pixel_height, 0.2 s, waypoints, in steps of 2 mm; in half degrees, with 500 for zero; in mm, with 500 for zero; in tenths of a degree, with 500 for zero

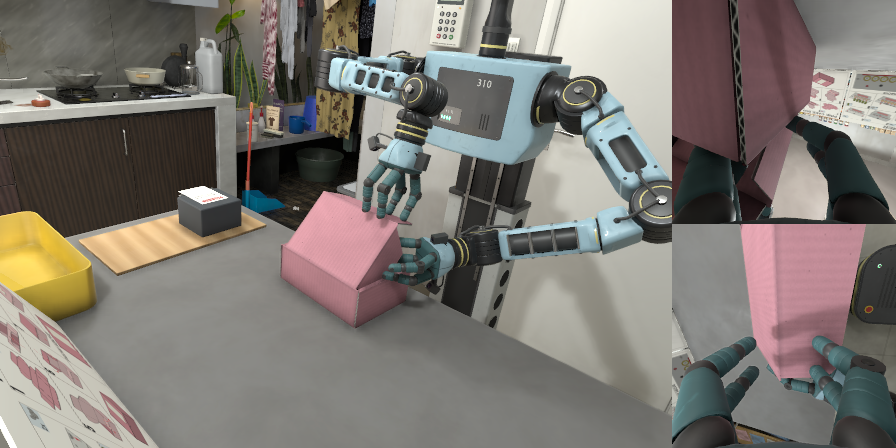R 121 317 799, -21 96 -20, 70 29 66, 57, tips 18 -36 131, 19 37 131, -19 37 131, -19 -37 131. L 131 410 749, -93 7 -36, 36 5 -93, 27, tips 17 6 130, 19 -37 135, -19 -38 135, -19 35 134. Base. Camera 1334, 3 40 91, 100 -8 0

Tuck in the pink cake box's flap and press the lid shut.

R385210508500500500498t500500500i500498499m500498499r500500500 L387266460500500499513t501500500i500485498m500485498r500515499 B500500500
